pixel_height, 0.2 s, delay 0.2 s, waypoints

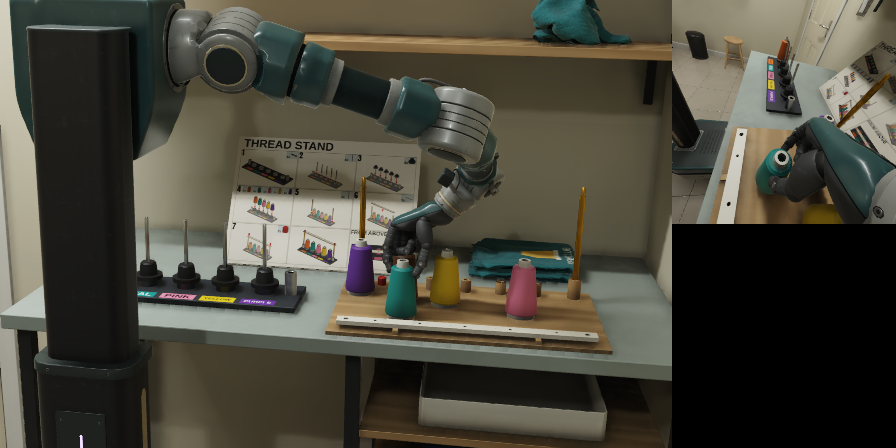R 133 500 1566, -19 94 -29, -85 -1 52, 24, tips 15 18 124, 16 70 125, 6 44 69, -10 41 61, -21 40 55. Base. Camera 602, 1 26 97, 100 -2 0

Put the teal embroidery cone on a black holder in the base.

R396259116500501499485t501515497i502486496m500500497r500501496l500500498 B500499500
